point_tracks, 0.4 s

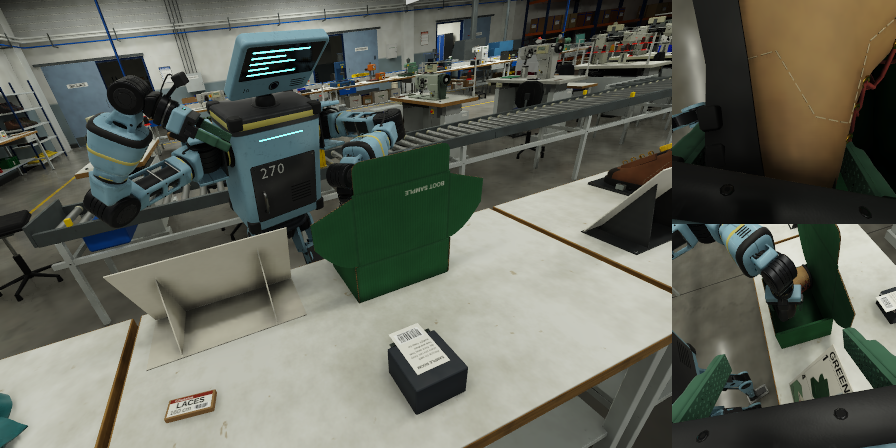R -269 -203 777, 83 36 43, 27 42 -87, 110. L 90 25 1009, 34 77 53, 8 54 -84, 94. Base. Camera 636, -12 -88 -46
0: (172.7, 114.7, 0.725)
1: (225.2, 134.7, 0.833)
2: (223.4, 145.4, 0.721)
10: (351.4, 200.0, 0.945)
11: (366.3, 241.6, 0.961)
12: (360.8, 221.2, 1.057)
base: (0.000, 0.000, 0.000)

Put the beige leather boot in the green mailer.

0: (172.6, 114.8, 0.725)
1: (225.1, 134.7, 0.833)
2: (223.3, 145.3, 0.721)
10: (353.0, 221.4, 0.977)
11: (367.6, 260.1, 0.997)
12: (362.4, 240.4, 1.085)
